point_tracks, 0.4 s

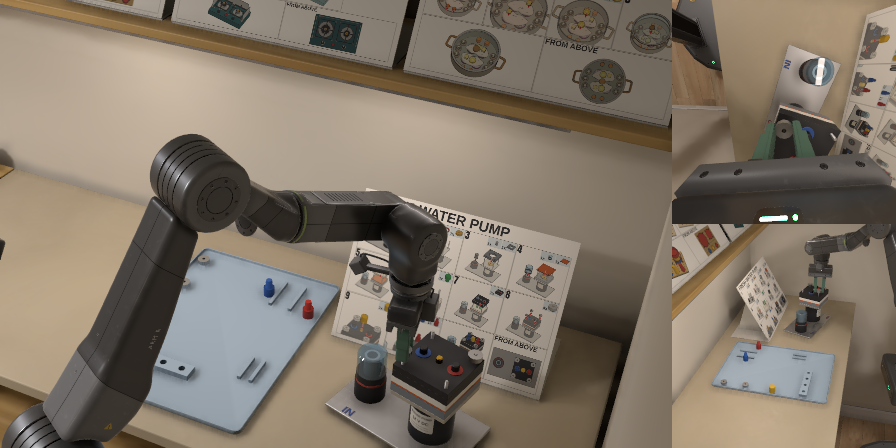R 112 203 1526, -4 83 56, 29 -53 80, 24. Base. Camera 1219, 4 -83 -56
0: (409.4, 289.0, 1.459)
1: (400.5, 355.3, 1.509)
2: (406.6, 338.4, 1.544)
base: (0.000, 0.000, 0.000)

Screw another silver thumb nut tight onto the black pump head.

0: (408.8, 294.7, 1.465)
1: (401.6, 356.0, 1.524)
2: (404.4, 348.1, 1.540)
